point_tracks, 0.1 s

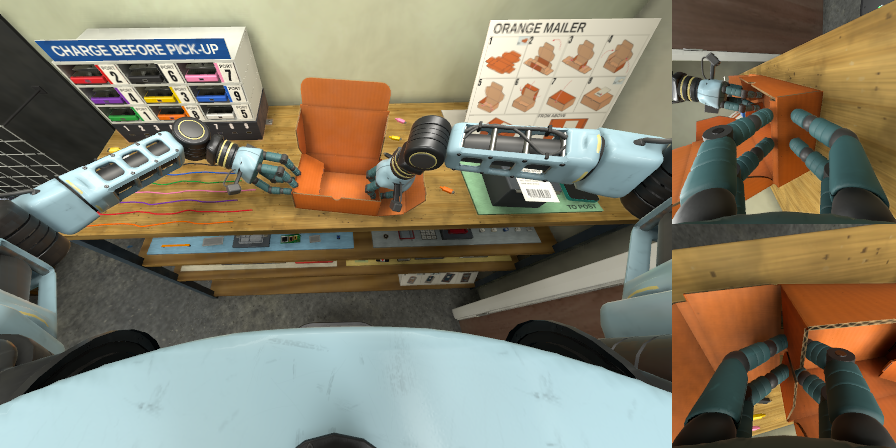R 113 -90 593, -19 20 96, -98 -15 -16, 0, tips 18 -2 129, 19 11 131, -19 11 131, -19 -1 126. L -112 -105 560, 86 33 39, -50 37 79, 17, tips 19 15 131, 19 -19 132, -19 -19 131, -19 15 131. Base. Camera 1353, 0 -48 -88
0: (398.8, 168.9, 0.478)
1: (381.4, 189.3, 0.595)
2: (374.2, 187.9, 0.592)
3: (0.018, -0.002, 0.129)
4: (0.019, 0.011, 0.131)
5: (-0.019, 0.011, 0.131)
6: (-0.019, -0.001, 0.126)
10: (240.4, 159.6, 0.514)
11: (287.4, 184.5, 0.575)
12: (292.5, 176.7, 0.546)
13: (0.019, 0.015, 0.131)
14: (0.019, -0.019, 0.132)
15: (-0.019, -0.019, 0.131)
16: (-0.019, 0.015, 0.131)
base: (0.000, 0.000, 0.000)

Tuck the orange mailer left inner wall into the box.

0: (398.3, 170.5, 0.485)
1: (381.4, 190.8, 0.601)
2: (374.2, 189.5, 0.598)
3: (0.019, 0.016, 0.119)
4: (0.019, -0.022, 0.111)
5: (-0.019, -0.024, 0.109)
6: (-0.019, 0.022, 0.111)
10: (246.2, 158.7, 0.509)
11: (290.5, 185.4, 0.578)
12: (295.2, 181.0, 0.560)
13: (0.018, 0.014, 0.131)
14: (0.019, -0.014, 0.131)
15: (-0.019, -0.014, 0.131)
16: (-0.019, 0.014, 0.131)
base: (0.000, 0.000, -0.001)
